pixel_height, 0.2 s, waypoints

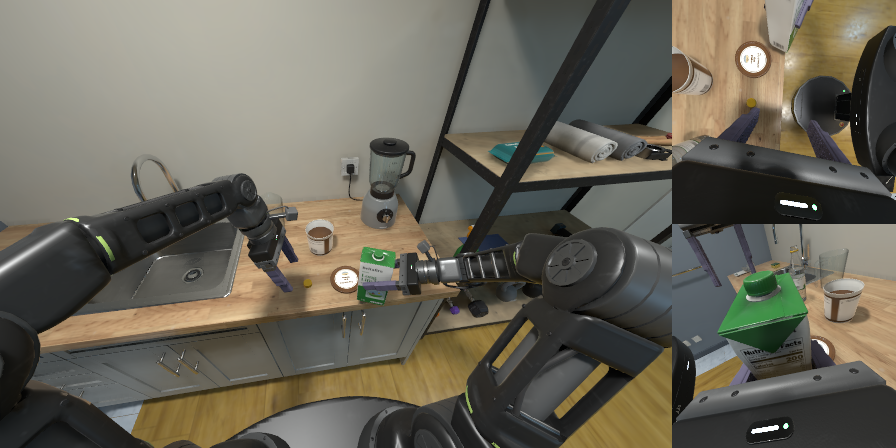R 100 562 402, -88 42 22, 24 0 97, 59. L -123 489 363, 28 96 0, -2 0 -100, 83. Camera 698, 0 66 75, 100 0 0

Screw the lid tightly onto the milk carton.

R378262142500519500490 L278265198502467484505
